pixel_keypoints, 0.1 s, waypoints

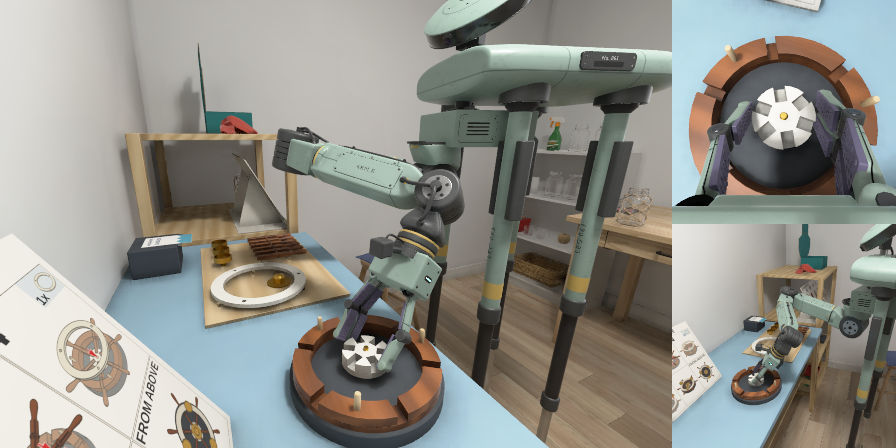R 44 172 440, -48 86 -15, -63 -22 75, 67. Base. Camera 1144, 0 -96 -28

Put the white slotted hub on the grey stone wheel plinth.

R566576505549709514512666500 B500500500
